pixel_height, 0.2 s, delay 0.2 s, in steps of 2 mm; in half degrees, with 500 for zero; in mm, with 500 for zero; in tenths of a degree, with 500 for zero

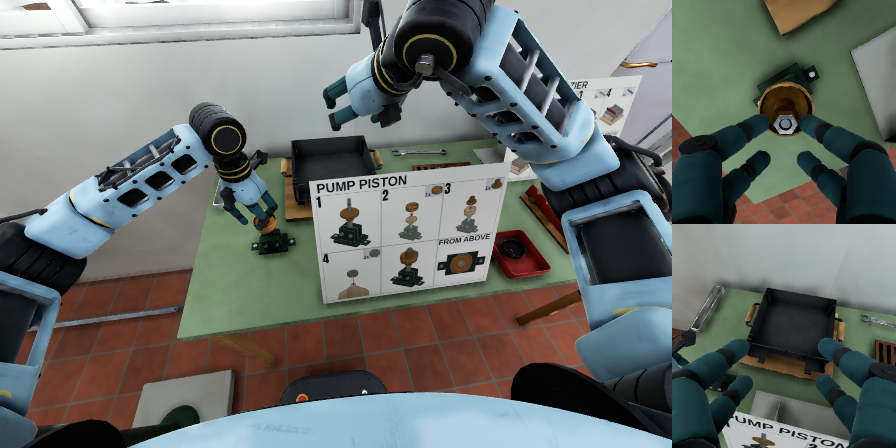R 32 208 402, -26 70 67, 93 0 36, 57, tips 19 -37 131, 19 37 131, -19 37 131, -19 -37 131. L -187 430 342, 0 100 0, 93 0 -38, 24, tips 19 20 131, 19 -20 131, -19 -20 131, -19 20 131. Base. Camera 1378, 0 80 60, 100 0 0

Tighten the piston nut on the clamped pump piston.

R354109585500500500501t500500500i500500500m500500500r500499500 L259217474500437500493t500498500i500504500m500504500r500496500 B500500500
